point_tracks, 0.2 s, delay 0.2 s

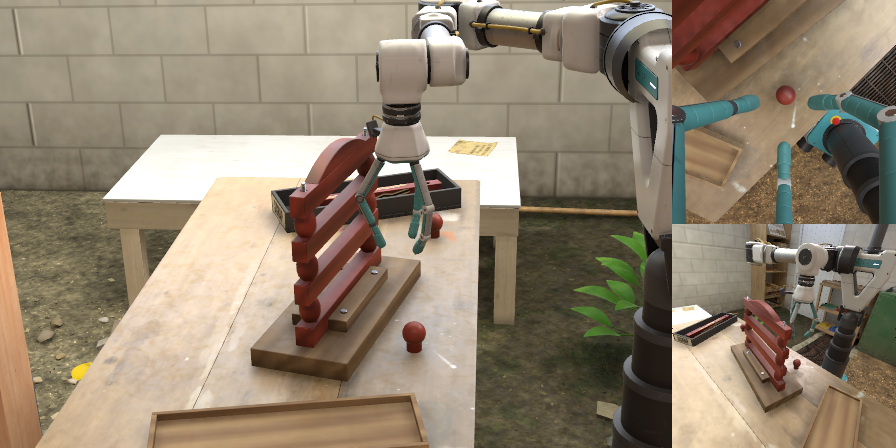R 110 26 1729, 4 92 39, 100 -5 3, 57, tips 0 -35 200, 30 17 199, -30 18 199. Base. Camera 1612, -4 -92 -39
0: (401.5, 169.7, 1.682)
1: (379.1, 240.2, 1.728)
2: (426.1, 237.6, 1.730)
3: (0.000, -0.035, 0.200)
4: (0.030, 0.017, 0.199)
5: (-0.030, 0.018, 0.199)
base: (0.000, 0.000, 0.000)

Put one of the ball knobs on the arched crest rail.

0: (411.2, 227.3, 1.706)
1: (388.9, 296.7, 1.747)
2: (434.4, 291.8, 1.758)
